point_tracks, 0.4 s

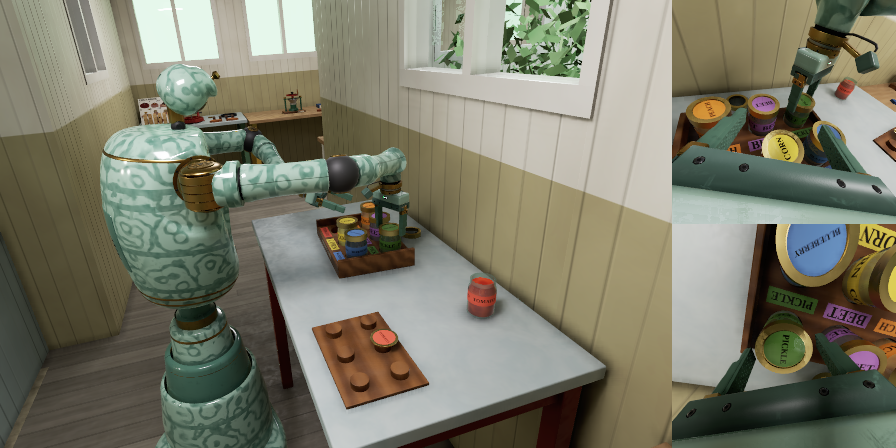R 171 11 1341, 5 92 40, -66 -26 70, 84. L 30 -69 1400, 93 35 -10, -24 40 -89, 100. Base. Camera 662, -6 -92 -40
0: (389.5, 190.3, 1.293)
1: (402.5, 231.1, 1.305)
2: (377.4, 222.1, 1.377)
10: (310.3, 189.1, 1.411)
11: (339.8, 208.5, 1.346)
12: (348.1, 195.6, 1.453)
base: (0.000, 0.000, 0.000)

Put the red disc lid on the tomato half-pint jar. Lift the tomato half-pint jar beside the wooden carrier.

0: (389.4, 187.3, 1.290)
1: (402.3, 228.2, 1.301)
2: (377.3, 219.4, 1.374)
10: (310.2, 189.1, 1.411)
11: (339.8, 208.5, 1.346)
12: (348.1, 195.6, 1.453)
